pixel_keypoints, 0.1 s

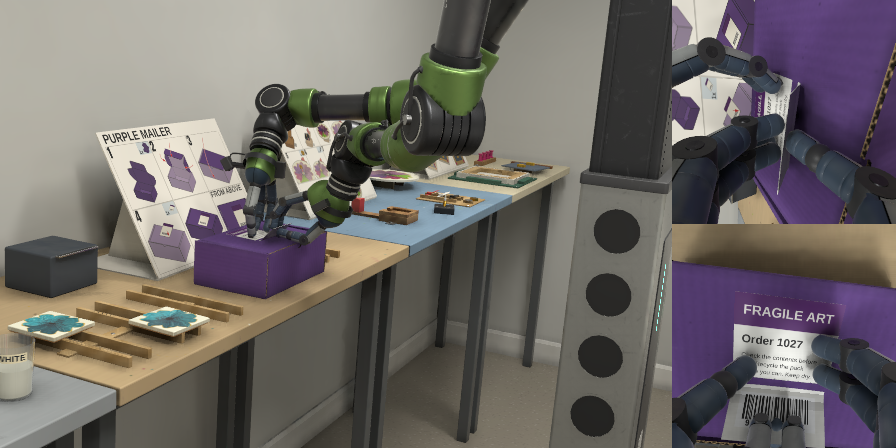R -153 5 1764, -10 97 23, 24 -20 95, 39, tips 0 -28 145, 12 28 147, -12 28 146. L -106 6 1740, -80 39 46, 42 90 -3, 1, tips 0 10 145, 12 -8 146, -12 -9 146. Base. Camera 491, 6 -97 -21

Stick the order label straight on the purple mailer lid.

R426416501416511499426501502t500498501i500500500m500500500 L493472501445514501437483500t500514500i500489500m500489500 B500500500
